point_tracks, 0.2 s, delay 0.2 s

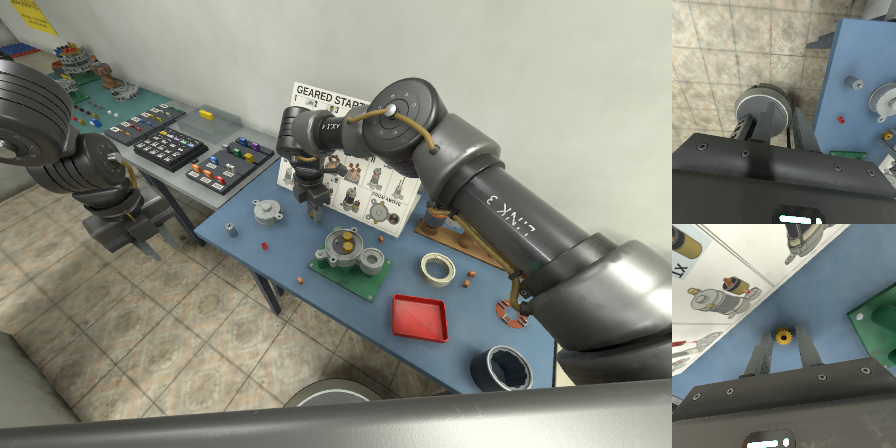R -64 -32 726, 0 63 78, 55 65 -52, 33. L -342 49 499, 0 62 78, 65 -59 47, 26. Base. Camera 562, 0 -63 -78
0: (309.6, 180.4, 0.632)
1: (308.1, 206.4, 0.739)
2: (317.5, 217.9, 0.712)
10: (122.4, 206.9, 0.406)
11: (173.3, 240.5, 0.510)
12: (150.9, 255.2, 0.488)
base: (0.000, 0.000, 0.000)

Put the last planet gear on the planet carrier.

0: (309.6, 180.5, 0.632)
1: (309.5, 208.1, 0.735)
2: (315.9, 216.1, 0.716)
10: (122.6, 206.8, 0.405)
11: (173.4, 240.4, 0.510)
12: (151.0, 255.2, 0.488)
